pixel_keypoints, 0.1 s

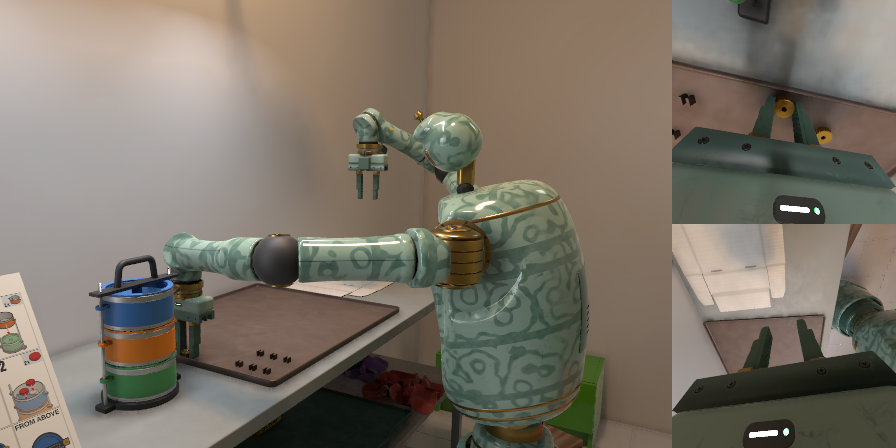R 94 -86 1706, -1 99 14, 94 5 -35, 36. L -314 269 1219, -1 99 13, -86 -8 50, 25. Base. Camera 462, 1 -99 -14

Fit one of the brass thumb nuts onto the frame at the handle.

R531395500 L351599499346679497358684501 B500500500
